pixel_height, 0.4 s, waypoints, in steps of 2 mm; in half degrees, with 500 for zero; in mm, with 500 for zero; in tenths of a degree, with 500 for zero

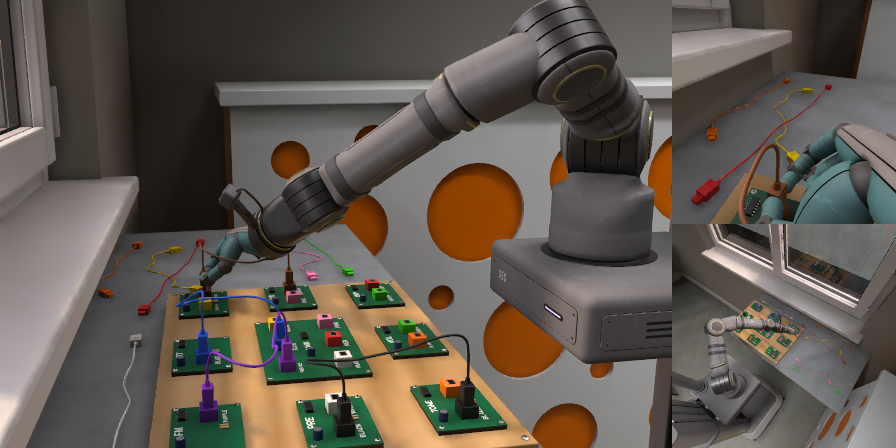R -176 289 946, -68 73 -9, -15 -2 99, 3, tips 17 27 90, 15 48 91, 6 38 53. Base. Camera 1133, 0 22 98, 100 1 0

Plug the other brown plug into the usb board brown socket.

R203287418507493500497t501519489i504481487m500500500 B501500500
